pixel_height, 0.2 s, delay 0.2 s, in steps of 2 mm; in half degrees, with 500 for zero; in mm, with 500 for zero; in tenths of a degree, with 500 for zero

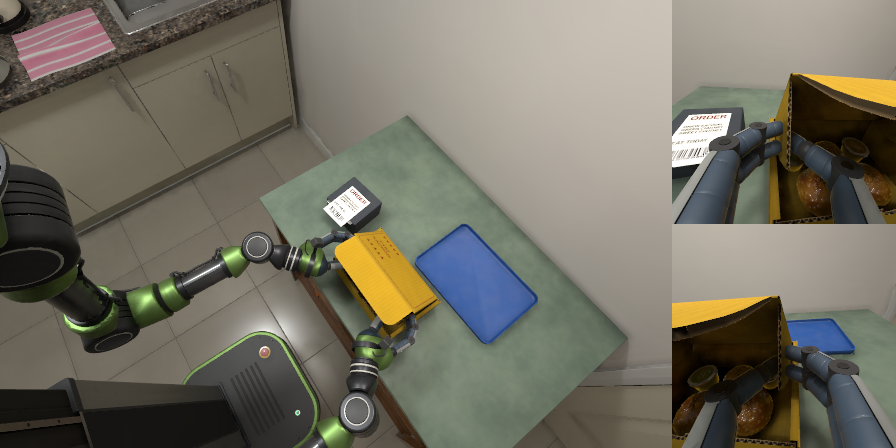R 171 844 152, 74 25 63, 65 0 -76, 0, tips 0 -8 144, 12 8 145, -12 7 146. L 48 843 338, 87 25 42, 44 -1 -90, 0, tips 0 8 143, 12 -8 145, -12 -8 145. Base. Camera 1830, 1 90 43, 100 -1 0

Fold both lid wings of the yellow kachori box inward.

R402321483502494498500t500509496i500489496m500495498 L349248483502506498500t500493497i500512495m500503499 B500500500
